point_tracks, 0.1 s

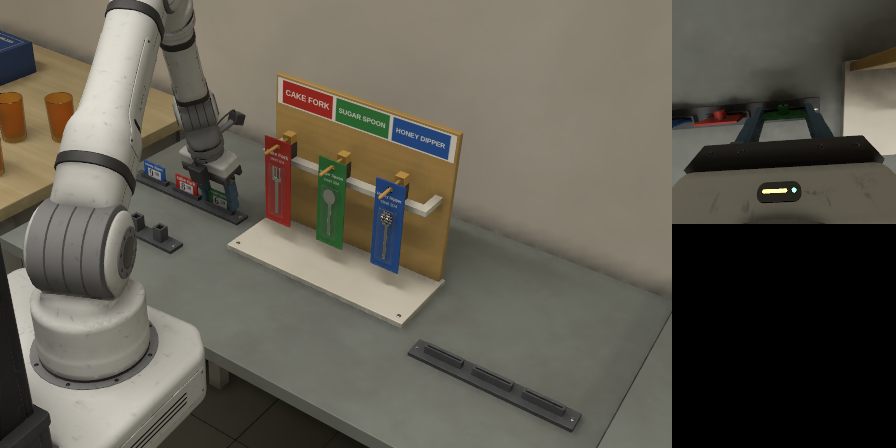R -229 -51 1692, 10 69 71, 83 34 -45, 57. Camera 933, 5 -83 -55
0: (206.9, 151.5, 1.607)
1: (204.6, 190.8, 1.710)
2: (234.5, 203.6, 1.675)

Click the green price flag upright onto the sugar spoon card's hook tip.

0: (206.8, 148.8, 1.603)
1: (206.4, 189.1, 1.704)
2: (232.6, 200.3, 1.674)
